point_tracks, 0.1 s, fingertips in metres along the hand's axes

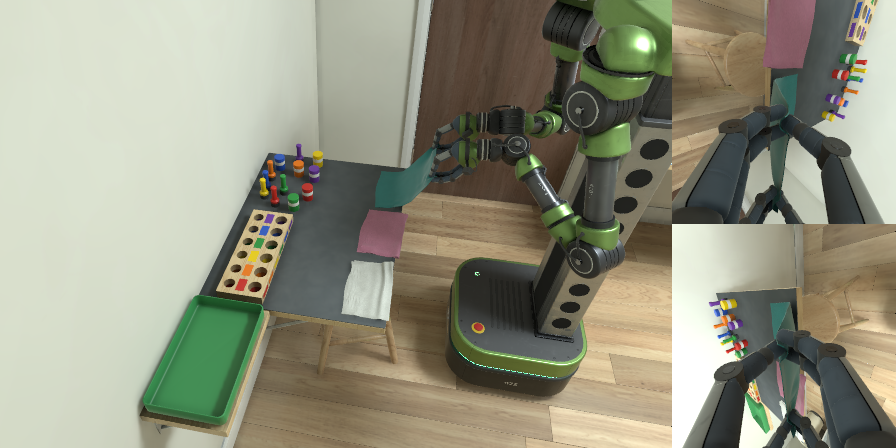R 322 -244 1580, -67 44 60, 72 59 37, 0, tips 0 -6 145, 12 1 146, -12 6 147. L 295 -147 1478, -67 44 60, -72 -59 -37, 0, tips 0 5 146, 12 -6 148, -12 -3 146. Base. Camera 1045, 0 -72 -69
0: (467.5, 125.1, 1.508)
1: (434.2, 144.2, 1.576)
2: (438.3, 148.3, 1.584)
3 thumb: (0.000, -0.006, 0.145)
4 index: (0.012, 0.001, 0.146)
5 middle: (-0.012, 0.006, 0.147)
10: (467.4, 152.3, 1.406)
11: (431.8, 171.5, 1.474)
12: (436.2, 175.7, 1.482)
13 thumb: (0.000, 0.005, 0.146)
14 index: (0.012, -0.006, 0.148)
15 middle: (-0.012, -0.003, 0.146)
base: (0.000, 0.000, 0.000)

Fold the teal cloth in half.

0: (459.8, 123.5, 1.510)
1: (429.7, 145.4, 1.583)
2: (434.2, 149.1, 1.589)
3 thumb: (0.000, 0.024, 0.126)
4 index: (0.012, -0.021, 0.133)
5 middle: (-0.012, -0.018, 0.134)
10: (459.1, 150.5, 1.408)
11: (426.9, 172.7, 1.481)
12: (431.8, 176.4, 1.487)
13 thumb: (0.000, -0.027, 0.125)
14 index: (0.012, 0.022, 0.132)
15 middle: (-0.012, 0.020, 0.133)
